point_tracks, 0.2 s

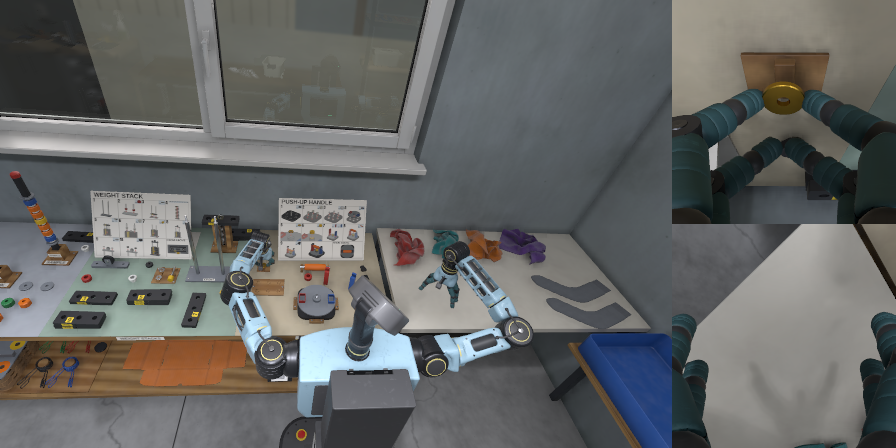R 399 270 1359, -10 77 63, -80 -44 40, 112, tips 19 -66 131, 19 66 131, -19 66 131, -19 -66 131. L -335 171 1620, -11 47 88, -99 -4 -11, 22, tips 19 18 131, 19 -20 131, -19 -9 128, -19 8 127. Base. Camera 1236, 10 -77 -64
0: (446.9, 271.2, 1.283)
1: (453.5, 301.2, 1.332)
2: (422.3, 283.7, 1.385)
3: (0.019, -0.066, 0.131)
4: (0.019, 0.066, 0.131)
5: (-0.019, 0.066, 0.131)
6: (-0.019, -0.066, 0.131)
10: (260.9, 249.3, 1.515)
11: (258.1, 259.6, 1.618)
12: (267.4, 259.9, 1.623)
13: (0.019, 0.018, 0.131)
14: (0.019, -0.020, 0.131)
15: (-0.019, -0.009, 0.128)
16: (-0.019, 0.008, 0.127)
base: (0.000, 0.000, 0.000)

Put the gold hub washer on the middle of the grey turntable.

0: (446.8, 271.2, 1.283)
1: (453.5, 301.1, 1.332)
2: (422.2, 283.6, 1.386)
10: (260.9, 249.0, 1.515)
11: (259.7, 259.4, 1.618)
12: (265.8, 259.6, 1.621)
13: (0.019, 0.010, 0.128)
14: (0.019, -0.007, 0.127)
15: (-0.019, -0.008, 0.127)
